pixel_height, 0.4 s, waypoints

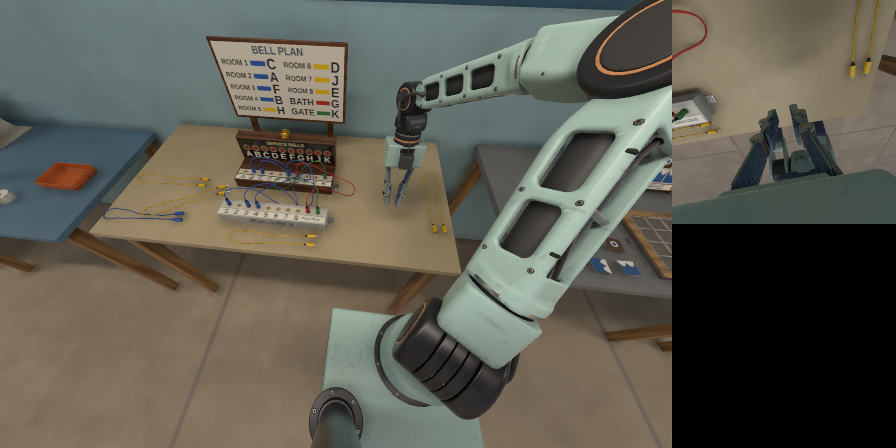R 175 539 444, -2 97 -24, 100 1 -4, 23. Base. Camera 687, 0 84 55, 100 0 0

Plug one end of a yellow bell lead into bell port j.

R441208115454499501500 B500500500
